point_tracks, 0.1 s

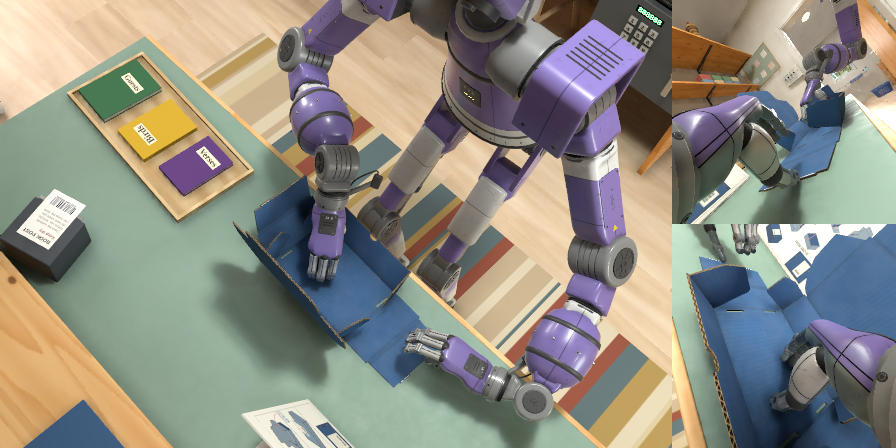R -13 73 1590, -7 50 87, -14 85 -50, 50, tips 12 14 124, 20 79 125, 4 79 125, -13 81 122. L 163 235 1488, -71 0 70, 52 66 54, 53, tips 13 -12 124, 21 -80 126, 4 -80 125, -12 -80 122. Base. Camera 2167, 7 -49 -87
0: (332.8, 230.3, 1.486)
1: (331.1, 244.3, 1.608)
2: (326.0, 274.7, 1.573)
3: (0.012, 0.014, 0.124)
4: (0.020, 0.079, 0.125)
5: (0.004, 0.079, 0.125)
6: (-0.013, 0.081, 0.122)
10: (474.5, 355.2, 1.403)
11: (430.3, 358.4, 1.507)
12: (412.4, 336.1, 1.468)
13: (0.013, -0.012, 0.124)
14: (0.021, -0.080, 0.126)
15: (0.004, -0.080, 0.125)
16: (-0.012, -0.080, 0.122)
base: (0.000, 0.000, 0.000)

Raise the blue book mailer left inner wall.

0: (332.6, 232.4, 1.499)
1: (331.1, 245.6, 1.620)
2: (325.9, 276.2, 1.585)
3: (0.015, 0.014, 0.124)
4: (0.021, 0.079, 0.125)
5: (0.004, 0.079, 0.126)
6: (-0.013, 0.080, 0.122)
10: (470.9, 351.1, 1.402)
11: (426.4, 353.6, 1.504)
12: (410.7, 334.4, 1.472)
13: (0.015, -0.013, 0.124)
15: (0.004, -0.079, 0.125)
